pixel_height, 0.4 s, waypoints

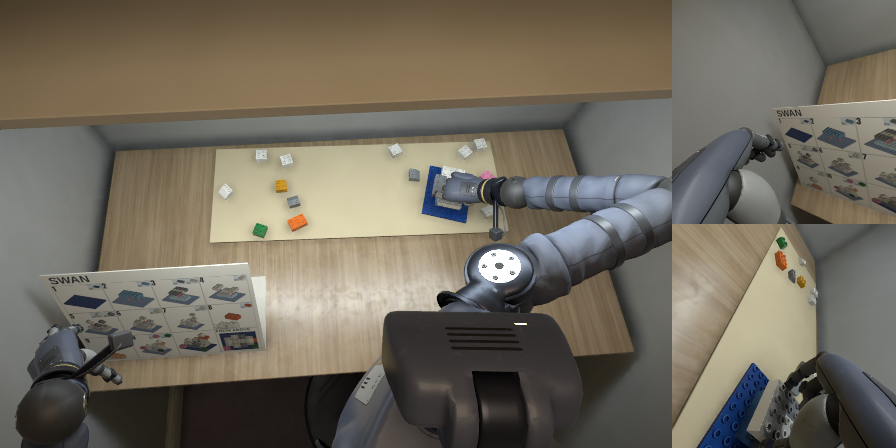R 331 1025 491, 7 94 34, -98 -1 22, 39, tips 15 9 125, 15 81 125, 6 45 63, -10 43 56, -22 41 51. L -402 758 59, 0 100 0, 74 0 -68, 96, tips 15 12 123, 21 -106 124, 4 -106 125, -13 -107 122, -28 -104 102. Camera 1098, 2 93 37, 100 -2 0

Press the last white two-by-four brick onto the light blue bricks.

R448199059500500500484t501531495i504469493m500500500r500499500l500500500 L094354340
